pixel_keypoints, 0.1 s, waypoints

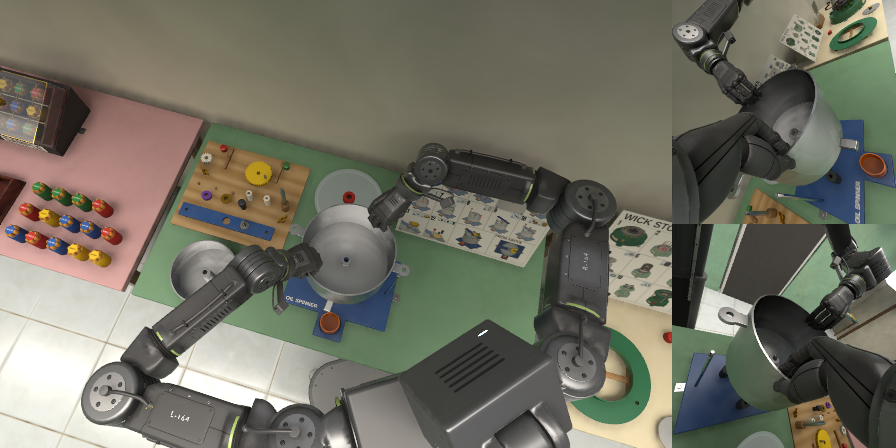R 120 2 986, -3 37 93, -81 53 -24, 0, tips 13 37 103, 18 45 105, 2 44 105, -10 48 101, -23 50 91. L -63 110 941, -3 35 94, -86 46 -20, 0, tips 13 -35 104, 18 -43 106, 4 -43 105, -10 -46 102, -22 -49 91. Base. Camera 2055, 3 -36 -93

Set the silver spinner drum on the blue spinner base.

R549484578546507571539515569t505536475i498476485m502486491r500496498l499498500 L473568575470591565478581567t507461471i497527483m501515491r500503499l500502499 B500500500
